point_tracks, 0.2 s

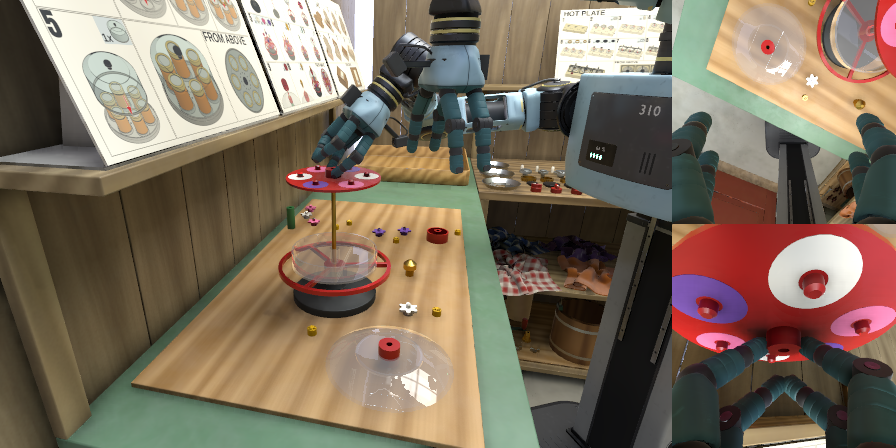R -15 -107 706, -66 75 10, 25 35 -90, 21, tips 19 -19 130, 19 19 131, -19 6 130, -19 -6 130. L 148 -99 561, 1 93 36, -24 -35 91, 112, tips 19 66 131, 19 -66 131, -19 -66 131, -19 66 131. Base. Camera 427, -1 -93 -36
0: (372.6, 106.5, 0.694)
1: (323.4, 158.4, 0.724)
2: (329.0, 163.4, 0.687)
3: (0.019, -0.019, 0.130)
4: (0.019, 0.019, 0.131)
5: (-0.019, 0.006, 0.130)
6: (-0.019, -0.006, 0.130)
10: (451.6, 55.9, 0.518)
11: (422.5, 142.6, 0.621)
12: (469.6, 160.9, 0.502)
13: (0.019, 0.066, 0.131)
14: (0.019, -0.066, 0.131)
15: (-0.019, -0.066, 0.131)
16: (-0.019, 0.066, 0.131)
base: (0.000, 0.000, 0.000)

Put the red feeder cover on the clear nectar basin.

0: (372.8, 110.4, 0.696)
1: (324.5, 162.6, 0.720)
2: (328.1, 165.9, 0.696)
3: (0.019, -0.011, 0.128)
4: (0.019, 0.005, 0.126)
5: (-0.019, -0.007, 0.124)
6: (-0.019, 0.007, 0.124)
